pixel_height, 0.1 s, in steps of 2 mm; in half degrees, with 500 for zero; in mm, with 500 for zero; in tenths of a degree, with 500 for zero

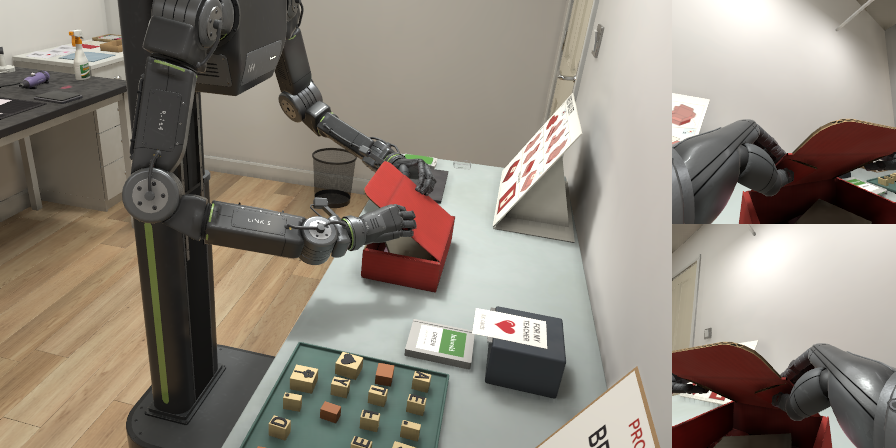R 153 502 1062, 54 41 74, 77 -60 -23, 2, tips 11 31 103, 17 44 104, 5 48 104, -10 51 102, -22 52 93. L 204 502 1224, 2 40 -92, -77 59 24, 1, tips 9 -33 103, 14 -45 104, 3 -49 105, -10 -52 102, -23 -45 91. Base. Camera 1430, 2 44 90, 100 -5 0

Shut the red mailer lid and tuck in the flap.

R400221463501501502498t504527487i500490495m499492496r500495498l500495499 L415190463500500501499t508468481i502514493m502514493r501506498l500500500
